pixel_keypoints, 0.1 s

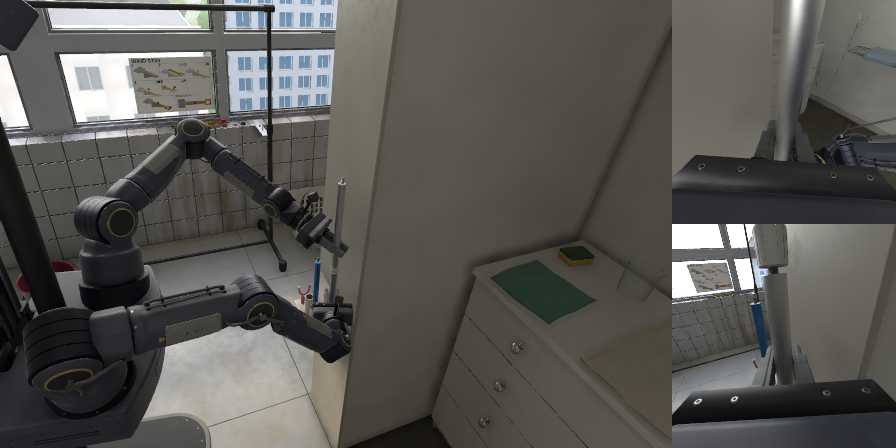R -13 211 1334, -4 -47 88, 100 4 7, 20. L 16 72 1214, 80 59 -11, -44 46 -77, 19. Base. Camera 1715, 7 -83 -55

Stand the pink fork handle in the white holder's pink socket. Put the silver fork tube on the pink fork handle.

R496641500486602499503602500 L470500501501545497509530505 B500500500
